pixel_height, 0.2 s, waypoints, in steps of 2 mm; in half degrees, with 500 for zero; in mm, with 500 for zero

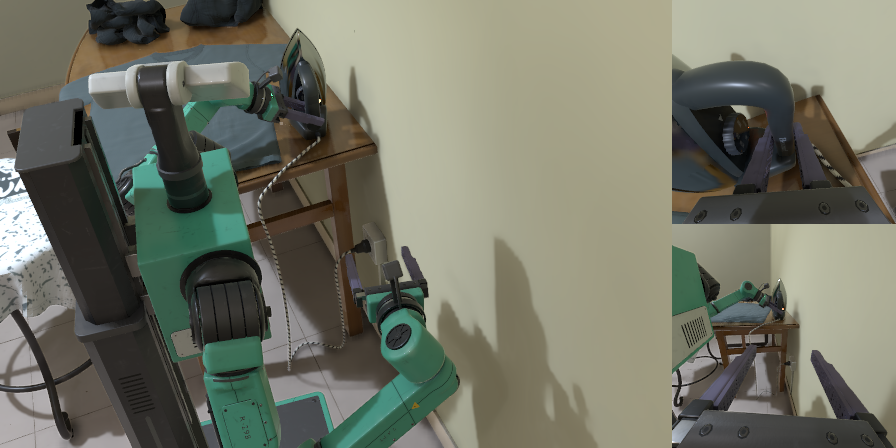R -11 798 883, -16 14 98, 99 5 16, 80. L -131 867 1457, 77 55 33, 23 24 -94, 26. Camera 1661, -6 63 77, 100 10 0

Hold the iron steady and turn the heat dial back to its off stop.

R377257431500500500500 L316121397500501500474
